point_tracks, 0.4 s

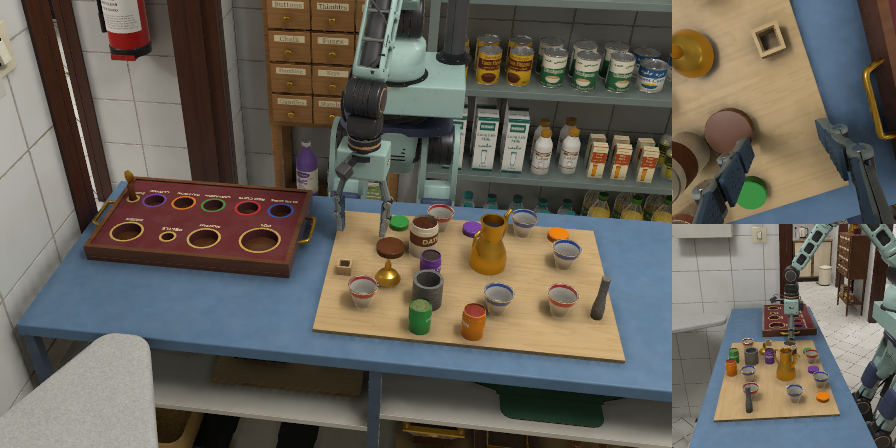R 54 -1 1468, 0 82 57, -97 -14 19, 75. Base. Camera 904, 0 -82 -58
0: (362.6, 172.0, 1.399)
1: (384.0, 225.5, 1.458)
2: (338.8, 219.2, 1.477)
base: (0.000, 0.000, 0.000)

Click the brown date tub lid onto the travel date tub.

0: (372.5, 175.3, 1.389)
1: (391.5, 232.6, 1.439)
2: (350.2, 219.2, 1.477)
